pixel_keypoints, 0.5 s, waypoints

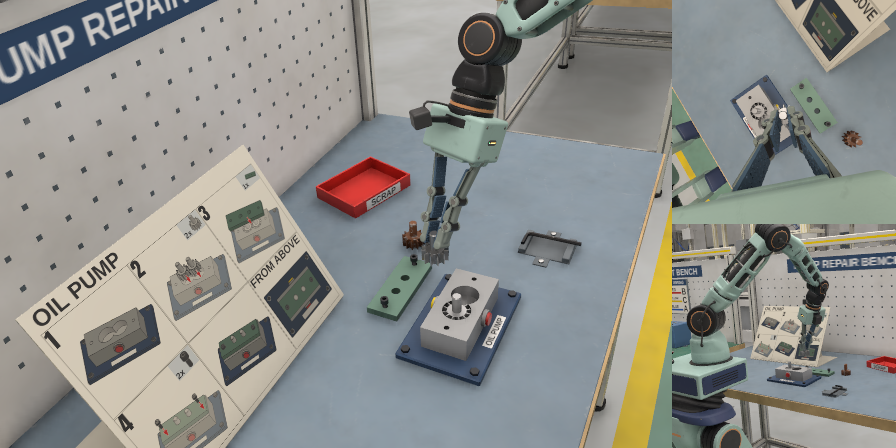R 151 12 928, -20 92 34, -65 -38 66, 13. Base. Camera 702, -11 -81 -57

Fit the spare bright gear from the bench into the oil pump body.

R649438498636559493623552481
